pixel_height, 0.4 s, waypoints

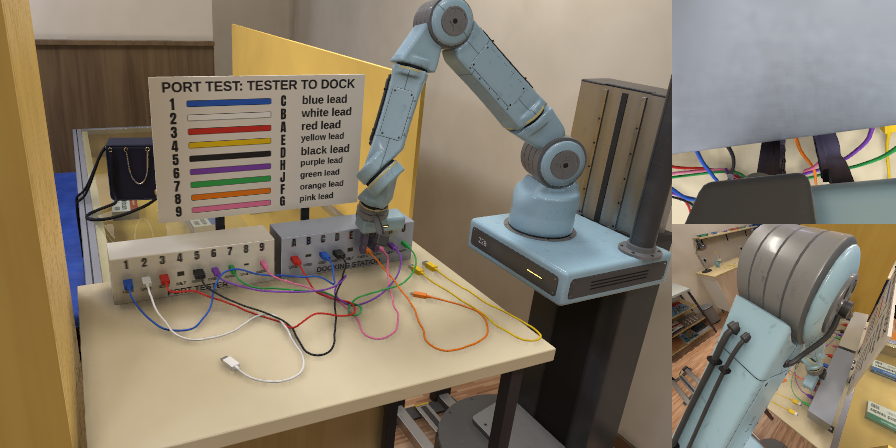R 90 541 1200, -9 98 18, 91 1 41, 21. Base. Camera 599, 2 38 93, 100 -5 0

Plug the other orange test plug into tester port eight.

R366242075500499500500 B500500500
